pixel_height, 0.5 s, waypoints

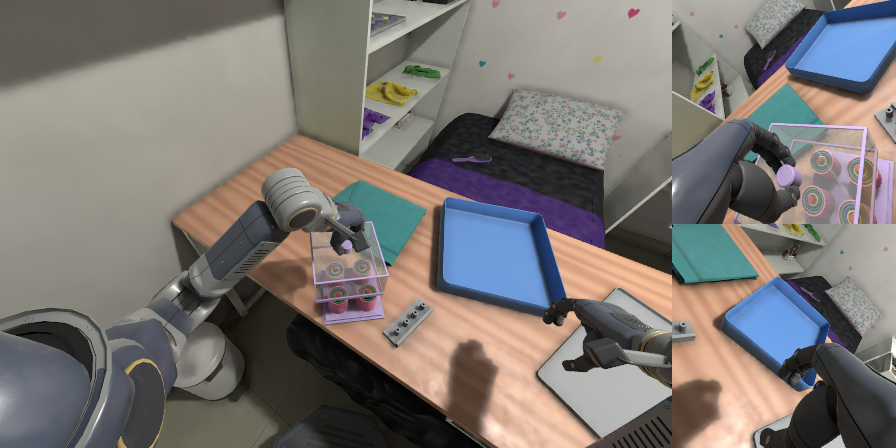R 391 475 147, 0 100 -1, 20 1 98, 60, tips 15 9 124, 24 84 125, 6 84 125, -10 40 66, -21 39 60. L 21 459 341, 0 100 -1, -64 -1 -77, 18, tips 15 -30 124, 23 -63 126, 6 -62 125, -10 -43 56, -22 -42 51. Base. Head 12 49. Camera 665, 0 75 66, 100 0 0

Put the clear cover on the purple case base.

R561340190500500500499i500500500m500500500r500500500l500500500 L353249201500503499485t502478492i498513496m500511495r500500500l500500500 B500500500
